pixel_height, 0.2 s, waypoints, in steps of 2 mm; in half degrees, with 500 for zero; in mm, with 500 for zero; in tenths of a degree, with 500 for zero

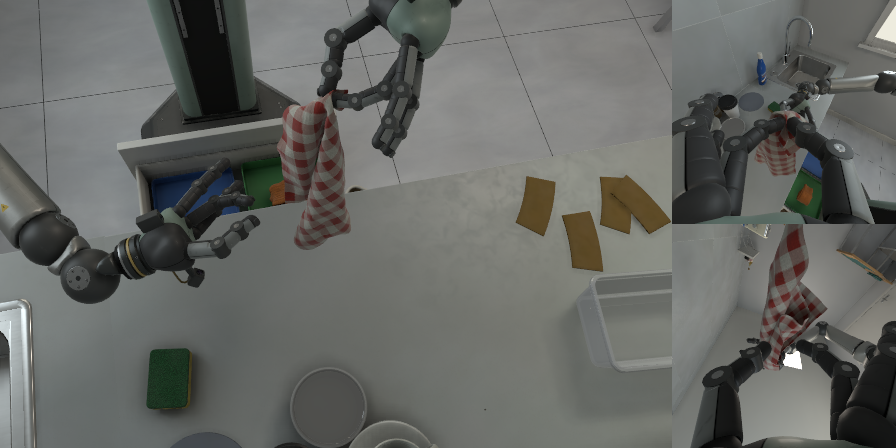R -76 713 292, 91 -23 34, -20 48 85, 28, tips 0 -24 145, 23 103 129, 0 22 146, -23 102 129. L 39 510 355, -66 46 -59, -67 0 75, 0, tips 0 12 144, 23 -80 144, 0 -6 145, -23 -80 143. Base. Camera 1786, 7 93 36, 100 -7 0

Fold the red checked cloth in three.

R244212537500500500499t500499500i500500500m500502500r500500500 L336093638500500500500t500496499i500500500m500504498r500500500 B500500500
